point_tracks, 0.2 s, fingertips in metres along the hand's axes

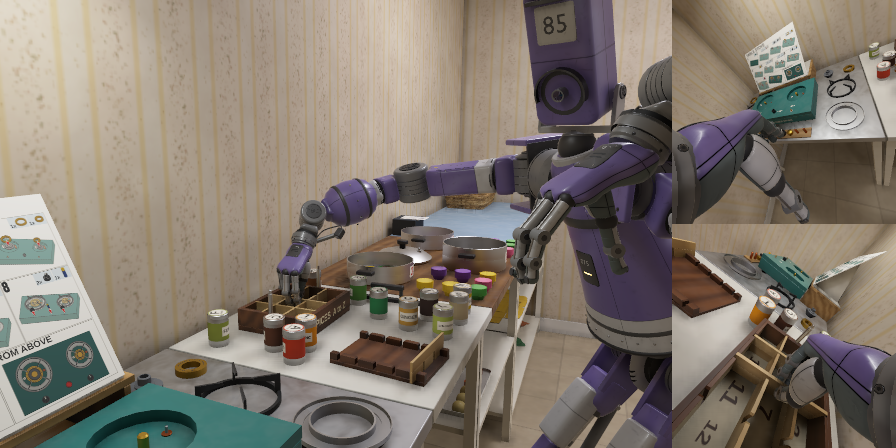R -97 188 1265, -2 99 15, -44 13 -89, 0, tips 15 38 124, 24 53 125, 6 53 125, -10 43 56. L 258 47 570, 0 98 17, 99 -3 14, 96, tips 15 12 123, 21 -106 124, 4 -106 125, -13 -107 122. Base. Camera 1292, -1 -98 -17
0: (295.9, 251.6, 1.247)
1: (297.5, 298.5, 1.274)
2: (293.4, 300.7, 1.256)
3 thumb: (0.015, 0.038, 0.124)
4 index: (0.024, 0.053, 0.125)
5 middle: (0.006, 0.053, 0.125)
6 ring: (-0.010, 0.043, 0.056)
10: (577.6, 155.7, 0.549)
11: (617.2, 263.3, 0.577)
12: (519.7, 267.3, 0.562)
13 thumb: (0.015, 0.012, 0.123)
14 index: (0.021, -0.106, 0.124)
15 middle: (0.004, -0.106, 0.125)
16 ring: (-0.013, -0.107, 0.122)
base: (0.000, 0.000, 0.000)

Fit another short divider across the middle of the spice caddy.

0: (295.7, 253.1, 1.249)
1: (297.6, 300.0, 1.276)
2: (293.5, 302.1, 1.258)
3 thumb: (0.017, 0.052, 0.120)
4 index: (0.021, 0.046, 0.122)
5 middle: (0.006, 0.046, 0.121)
10: (577.5, 155.9, 0.548)
11: (617.2, 263.5, 0.577)
12: (519.6, 267.6, 0.561)
